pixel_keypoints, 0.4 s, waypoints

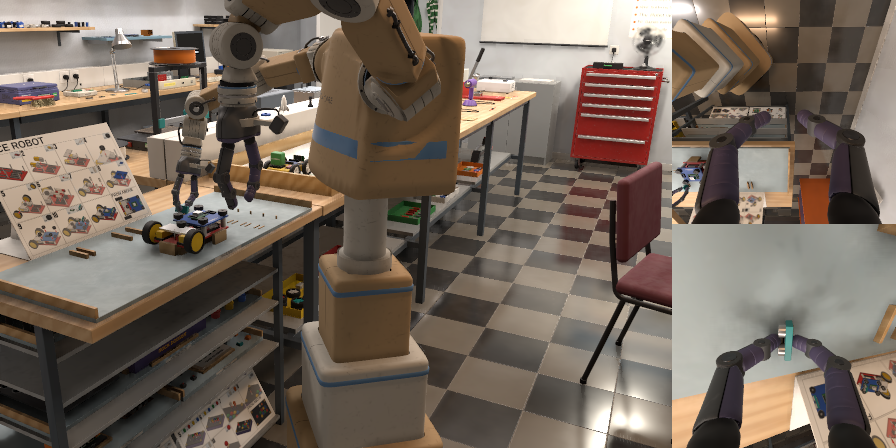R -450 -51 1879, -15 99 3, -43 -4 -90, 11, tips 0 -12 146, 0 15 147. L -154 -45 1030, -2 95 32, -42 28 -86, 31, tips 0 24 146, 0 -23 147. Base. Camera 588, 2 -95 -32

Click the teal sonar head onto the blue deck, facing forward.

R353409499350469497345468502t500525485i500462477 L402347500395464498414451502t500500500i500500500 B500500500
